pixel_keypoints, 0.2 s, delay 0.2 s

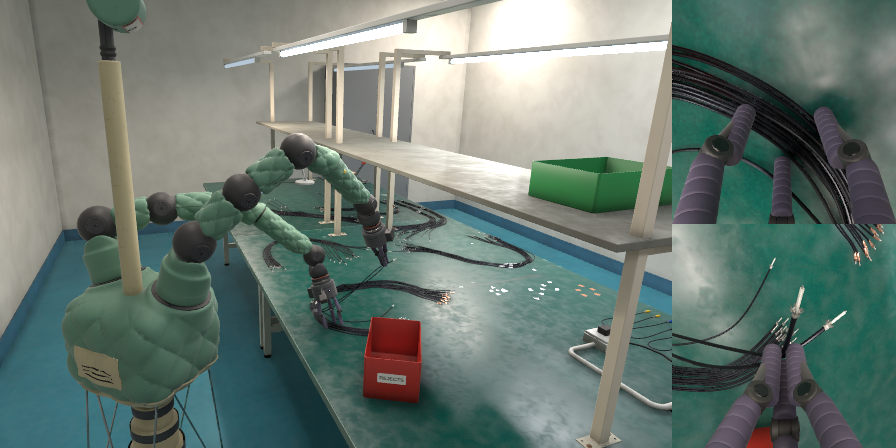R 171 134 1682, 31 82 49, 74 -53 41, 5. L -9 342 1658, 27 96 8, -86 28 -42, 51. Camera 807, 2 -96 -28

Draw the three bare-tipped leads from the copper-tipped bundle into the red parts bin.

R538514500545557501548554498 L487599500489652501504643498
